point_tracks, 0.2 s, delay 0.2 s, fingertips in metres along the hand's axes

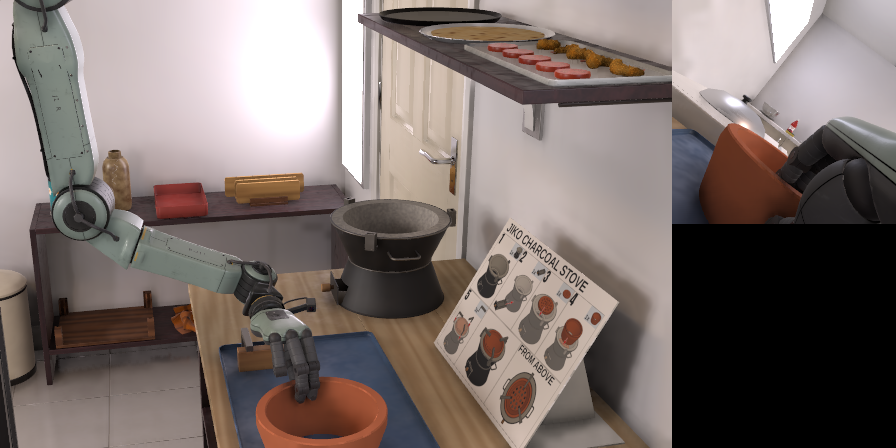R -56 286 1569, 20 94 -28, 27 -33 -91, 10, tips 20 39 148, 31 68 148, 9 68 150, -13 48 76. Base. Camera 860, 0 -94 -33
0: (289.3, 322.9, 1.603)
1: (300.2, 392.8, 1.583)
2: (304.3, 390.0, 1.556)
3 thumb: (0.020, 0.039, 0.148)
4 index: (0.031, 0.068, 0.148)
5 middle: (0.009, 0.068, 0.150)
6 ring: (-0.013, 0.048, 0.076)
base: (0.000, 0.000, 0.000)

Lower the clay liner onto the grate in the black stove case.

0: (287.8, 304.8, 1.602)
1: (301.0, 372.8, 1.565)
2: (303.5, 369.4, 1.548)
3 thumb: (0.023, 0.072, 0.134)
4 index: (0.028, 0.054, 0.143)
5 middle: (0.007, 0.051, 0.141)
6 ring: (-0.013, 0.050, 0.070)
